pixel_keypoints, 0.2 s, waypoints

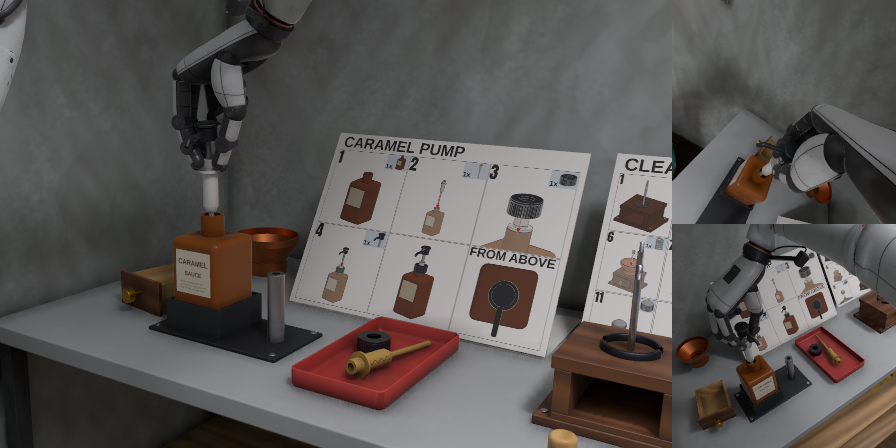R -176 -95 1083, -5 97 24, -84 -17 51, 7, tips 21 51 176, 34 79 178, 9 79 178, -14 61 79, -31 59 72. Camera 400, 2 -98 -22

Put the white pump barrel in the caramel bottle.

R375266500380398502369395498t503511497i498493497m500494497r500500500l501500500
